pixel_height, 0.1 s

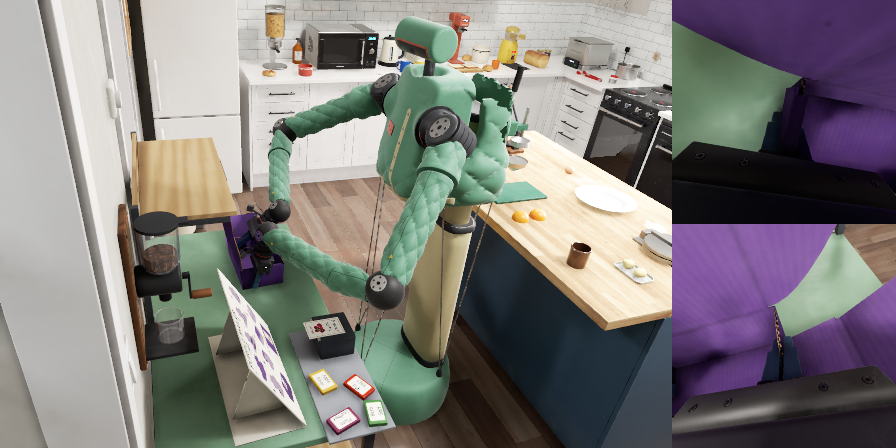R -310 1141 1738, -75 62 -25, -33 0 95, 2. L -220 1176 1539, -22 97 -8, -33 0 94, 10. Base. Camera 1194, 3 51 86, 100 -6 0

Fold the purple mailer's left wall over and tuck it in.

R237243052500500500498 L254287000499501502499 B500500500
